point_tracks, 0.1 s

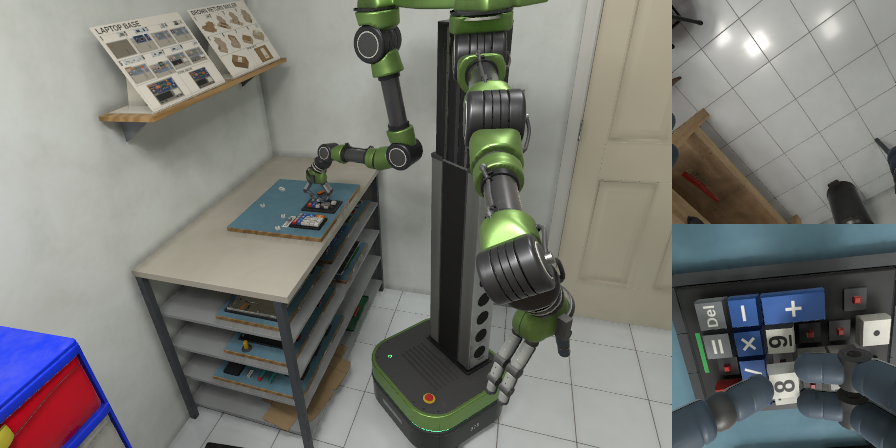R -71 -101 1917, 9 86 50, 93 10 -35, 11, tips 0 -14 129, 12 14 130, -12 14 131. L 308 228 699, 10 86 50, 87 -32 38, 126, tips 0 75 145, 12 -74 147, -12 -74 147. Base. Camera 906, -10 -86 -49
0: (315.3, 173.9, 1.858)
1: (315.0, 199.2, 1.922)
2: (321.8, 199.8, 1.911)
3: (0.000, -0.014, 0.129)
4: (0.012, 0.014, 0.130)
5: (-0.012, 0.014, 0.131)
10: (541.6, 309.8, 0.639)
11: (562.8, 348.5, 0.727)
12: (497.4, 389.8, 0.672)
13: (0.000, 0.075, 0.145)
14: (0.012, -0.074, 0.147)
15: (-0.012, -0.074, 0.147)
base: (0.000, 0.000, 0.000)

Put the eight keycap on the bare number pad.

0: (315.3, 174.7, 1.860)
1: (316.4, 200.1, 1.922)
2: (320.7, 200.5, 1.915)
3: (0.000, -0.013, 0.128)
4: (0.012, 0.012, 0.129)
5: (-0.012, 0.012, 0.129)
10: (541.5, 310.0, 0.639)
11: (562.7, 348.5, 0.727)
12: (497.3, 389.8, 0.672)
